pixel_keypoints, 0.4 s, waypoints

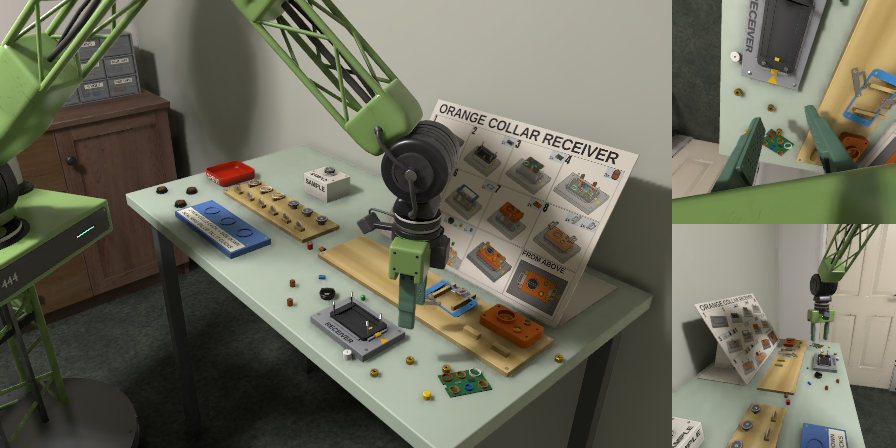R 113 132 870, 1 89 46, 36 -43 82, 53. Camera 1410, -1 -89 -46

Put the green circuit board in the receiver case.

R640566447640698446623650454
